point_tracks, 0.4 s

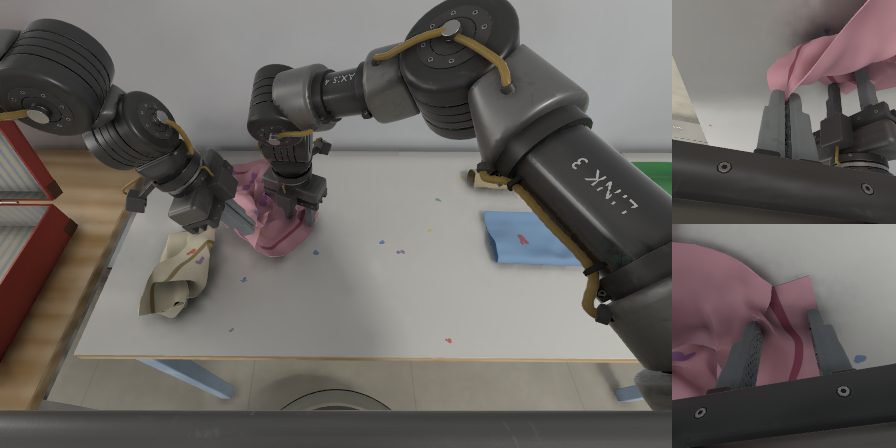R -76 -16 682, 0 57 82, 91 33 -23, 40. L -147 3 529, 42 52 74, 1 -82 57, 2. Base. Head 0 55. Camera 567, 0 -57 -82
0: (292.8, 175.9, 0.584)
1: (286.1, 210.6, 0.689)
2: (311.6, 220.1, 0.675)
10: (189.5, 178.9, 0.440)
11: (246.1, 219.2, 0.535)
12: (243.8, 230.2, 0.523)
base: (0.000, 0.000, 0.000)
head: (0.001, 0.961)

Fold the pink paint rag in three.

0: (293.1, 178.2, 0.588)
1: (286.4, 212.3, 0.694)
2: (311.8, 221.8, 0.680)
10: (189.4, 178.9, 0.440)
11: (246.1, 219.0, 0.536)
12: (243.7, 230.5, 0.522)
